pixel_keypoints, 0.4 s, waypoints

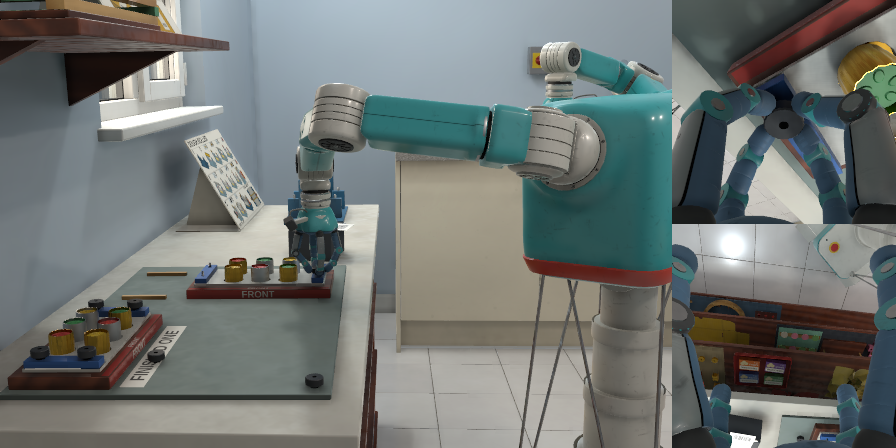R 505 -162 1750, 2 98 20, -66 16 -73, 126, tips 0 -73 123, 72 0 123, 0 72 123, -72 0 123. L -37 88 1551, 2 98 20, -98 6 -20, 21, tips 0 16 122, 17 0 122, 0 -18 122, -18 0 123. Base. Camera 457, -2 -98 -20

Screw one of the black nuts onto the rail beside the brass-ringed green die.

R720314500732389500704398500 L479475500477561508486564492t500480488i473500482m500529481r530500479 B500500500
